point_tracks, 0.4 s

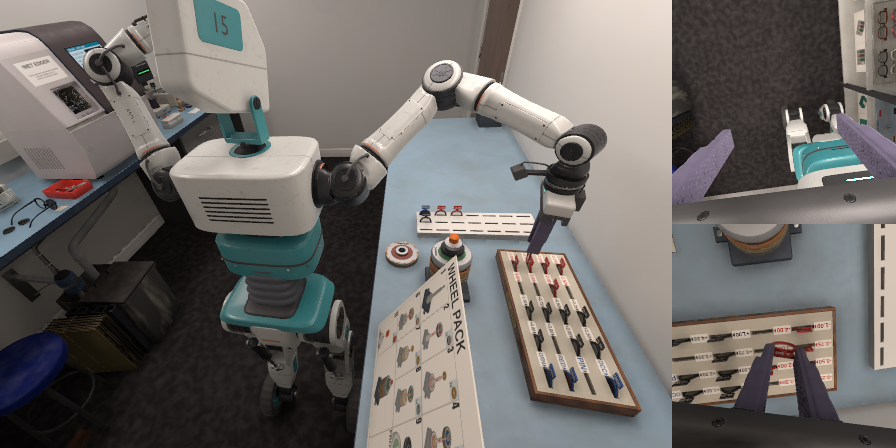R 472 47 732, 11 74 67, 43 -64 64, 25. L -319 -385 962, 11 78 62, 97 4 -22, 128. Base. Camera 700, -11 -77 -62
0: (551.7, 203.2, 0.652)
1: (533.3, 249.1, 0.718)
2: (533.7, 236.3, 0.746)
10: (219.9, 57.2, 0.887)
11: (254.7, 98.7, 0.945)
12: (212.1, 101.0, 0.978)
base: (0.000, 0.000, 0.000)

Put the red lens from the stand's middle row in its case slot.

0: (562.1, 228.4, 0.655)
1: (545.7, 270.1, 0.722)
2: (543.3, 263.8, 0.737)
10: (220.0, 57.3, 0.887)
11: (254.7, 98.8, 0.946)
12: (212.1, 101.0, 0.979)
